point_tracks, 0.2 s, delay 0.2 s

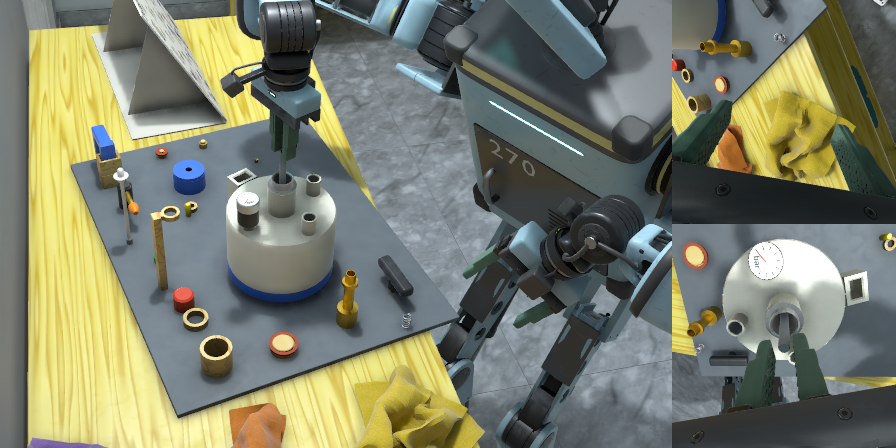R -81 -118 1360, -7 75 66, -63 -54 55, 18. L 225 99 1230, -51 44 74, 72 69 8, 90. Base. Camera 1911, 6 -74 -67
0: (284.8, 79.7, 1.280)
1: (290.0, 152.4, 1.349)
2: (275.1, 140.2, 1.370)
10: (556.3, 258.1, 1.141)
11: (524.0, 320.7, 1.234)
12: (468.7, 266.6, 1.225)
base: (0.000, 0.000, 0.000)

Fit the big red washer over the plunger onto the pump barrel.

0: (284.8, 73.9, 1.274)
1: (290.1, 147.2, 1.343)
2: (275.1, 135.0, 1.364)
10: (556.3, 258.1, 1.141)
11: (524.0, 320.7, 1.234)
12: (468.6, 266.6, 1.225)
